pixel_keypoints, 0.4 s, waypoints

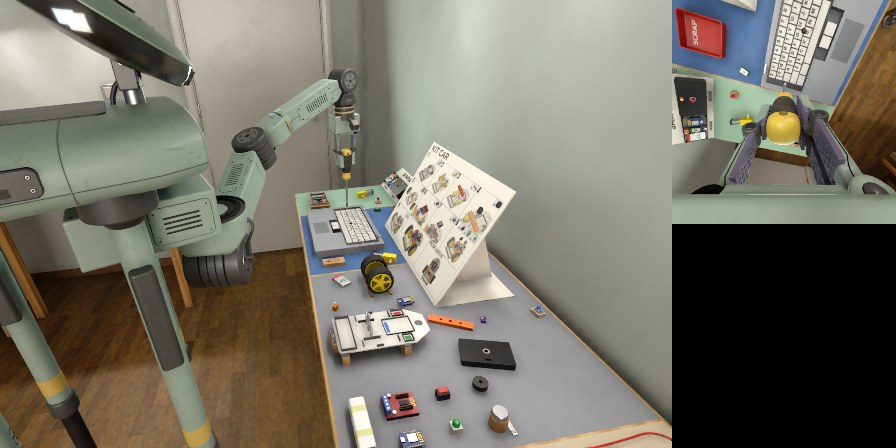R 32 -210 1235, 5 89 45, -91 22 -34, 31. Base. Camera 555, -5 -90 -44

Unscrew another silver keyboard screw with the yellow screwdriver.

R507352503515406496503407508 B500500500
